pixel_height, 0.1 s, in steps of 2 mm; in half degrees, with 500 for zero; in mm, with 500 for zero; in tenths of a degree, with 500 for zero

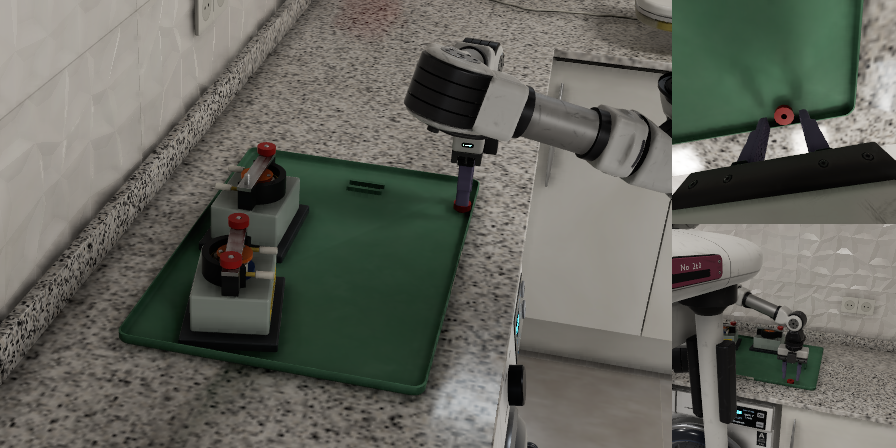R 250 822 1620, 0 100 -1, 20 1 98, 42. Base. Camera 1762, 2 48 88, 100 -5 0

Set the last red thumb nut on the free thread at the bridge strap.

R462193468500489500500
